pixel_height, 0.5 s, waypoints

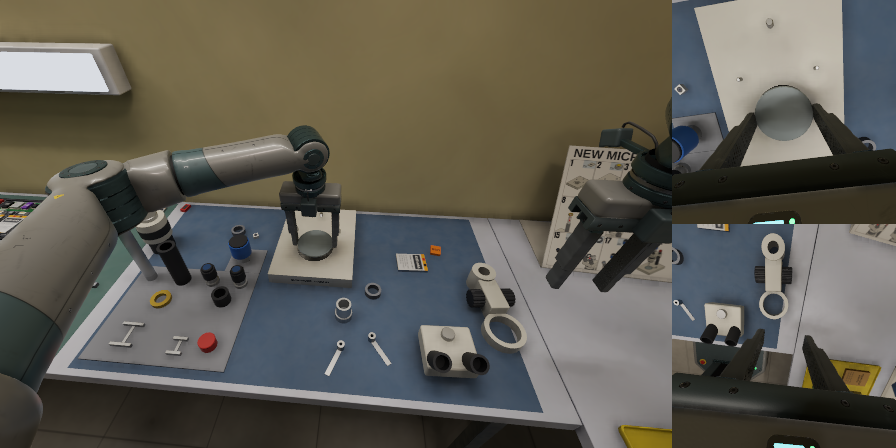R 375 366 289, 0 100 0, 100 0 -9, 60. L -54 521 537, 1 100 7, 100 0 -8, 88. Base. Camera 579, 0 66 75, 100 0 0

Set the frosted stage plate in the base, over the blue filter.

R578279213 L314242046500500500490 B500500500
